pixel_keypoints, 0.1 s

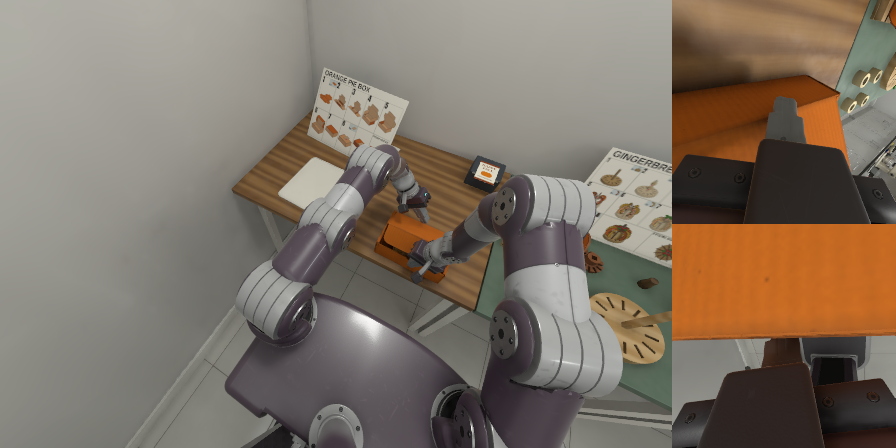R 243 122 813, -18 30 94, 82 57 -2, 0. L 313 -19 899, 56 68 47, 66 -2 -75, 0. Base. Camera 839, 0 -54 -84

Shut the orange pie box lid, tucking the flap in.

R595544508572552508577557508 L573455503589492503584492503 B500500500
